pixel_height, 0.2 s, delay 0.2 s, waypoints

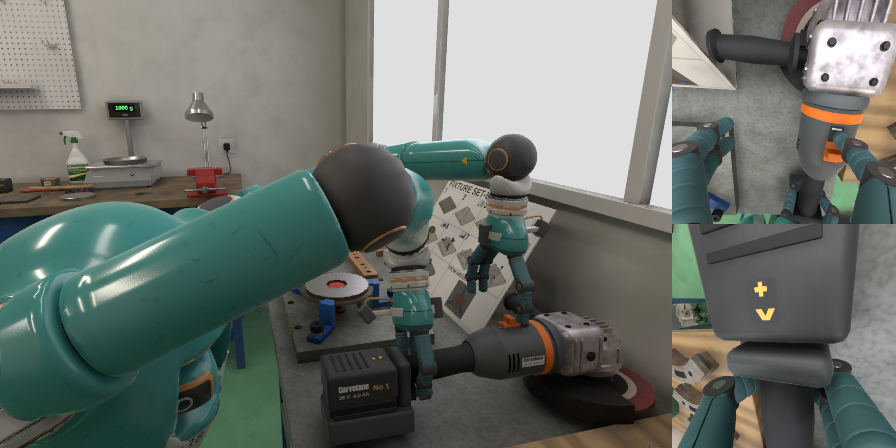R 119 400 535, 6 92 -39, -15 39 91, 0, tips 0 -7 141, 12 1 143, -12 0 144. L 267 308 645, 0 100 0, 23 0 -97, 109, tips 0 64 146, 12 -62 147, -12 -63 146. Base. Camera 455, 0 26 97, 100 1 0

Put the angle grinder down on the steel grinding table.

R420383064502500500500t500513493i500489495m500486492 L493290164500502501499t500499499i500500500 B500500500
